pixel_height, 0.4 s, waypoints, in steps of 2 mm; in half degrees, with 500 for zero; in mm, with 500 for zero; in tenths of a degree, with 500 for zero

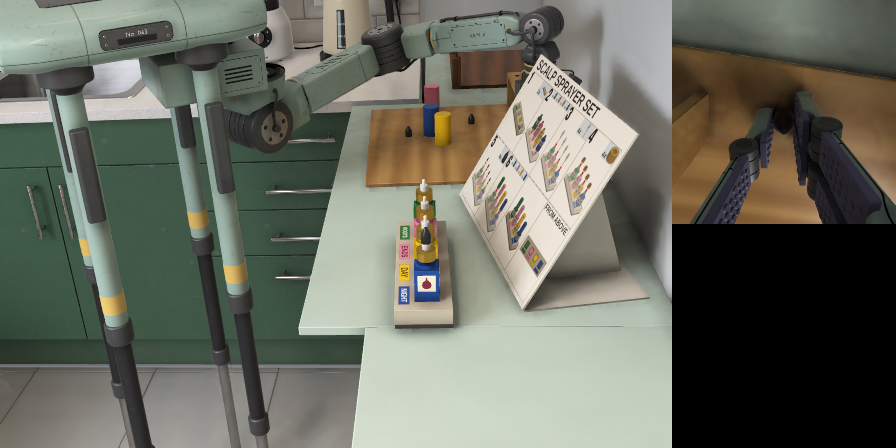R 378 658 1665, 0 100 0, 8 0 -100, 15. Base. Camera 1585, -3 44 90, 100 7 0

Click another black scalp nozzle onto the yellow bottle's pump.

R536141464500500500485 B500500500
